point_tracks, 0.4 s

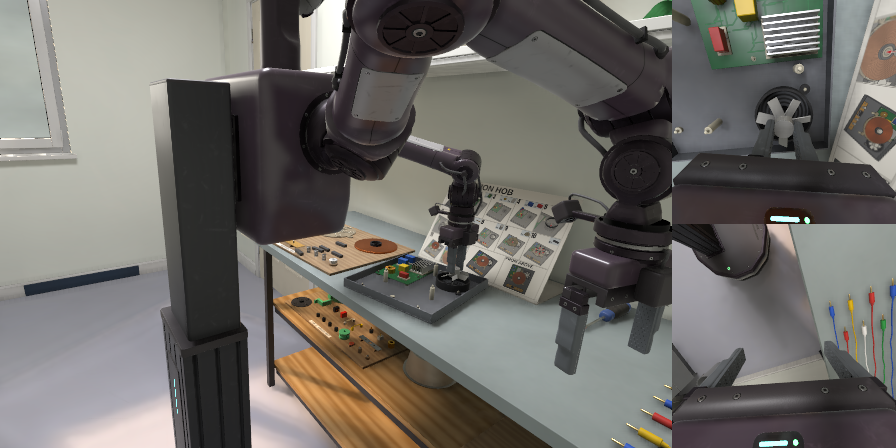R 309 145 446, -2 96 27, 94 -7 34, 110. L 332 119 1081, -2 96 27, 82 -14 55, 25. Base. Camera 466, 2 -96 -27
0: (627.3, 250.6, 0.414)
1: (562.2, 360.1, 0.424)
2: (642.1, 339.2, 0.468)
10: (459.0, 224.4, 1.048)
11: (459.6, 264.2, 1.093)
12: (448.9, 267.5, 1.068)
base: (0.000, 0.000, 0.000)

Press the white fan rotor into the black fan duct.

0: (627.4, 250.7, 0.414)
1: (562.2, 360.2, 0.424)
2: (642.1, 339.3, 0.468)
10: (458.2, 224.2, 1.049)
11: (456.0, 264.9, 1.087)
12: (451.3, 266.3, 1.076)
